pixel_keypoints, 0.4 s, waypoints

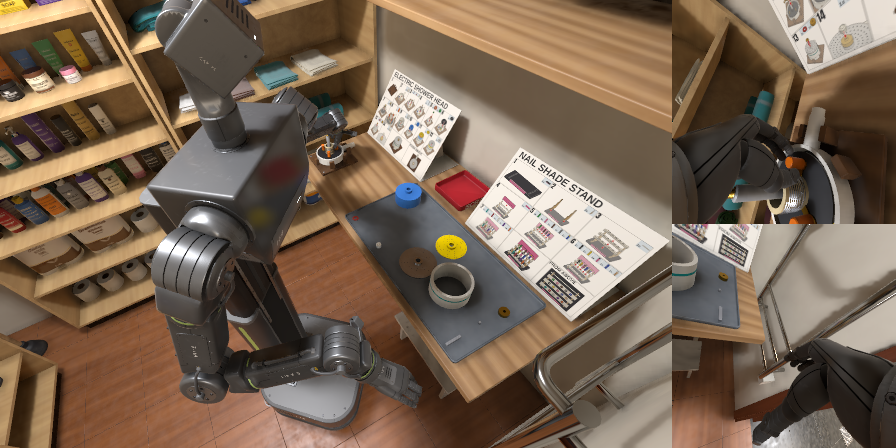R 127 351 723, 11 65 75, 96 14 -26, 81, tips 13 -10 103, 18 89 104, 3 90 105, -11 90 102, -24 88 86. L 1 -350 1425, -15 61 77, -15 76 -63, 18, tips 12 -24 104, 20 -55 106, 5 -55 105, -9 -33 55, -18 -33 50. Base. Camera 925, -11 -65 -75

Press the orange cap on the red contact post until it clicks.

R557709500534726500579744500t500500500 L504345502499383505500378499t500498500i500503499m500503500r500500500l500500500 B500500500
